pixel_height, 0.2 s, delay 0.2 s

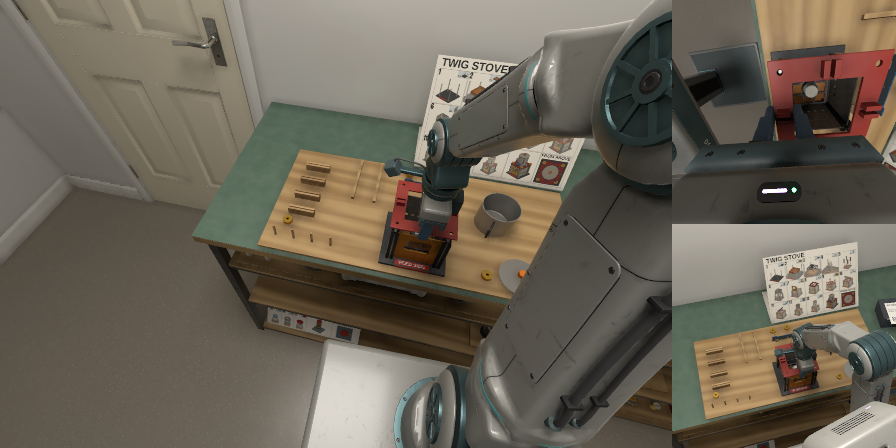R 181 553 386, 0 100 0, 24 0 97, 26. Camera 710, 0 81 58, 100 0 0

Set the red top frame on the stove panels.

R423228155501500500494
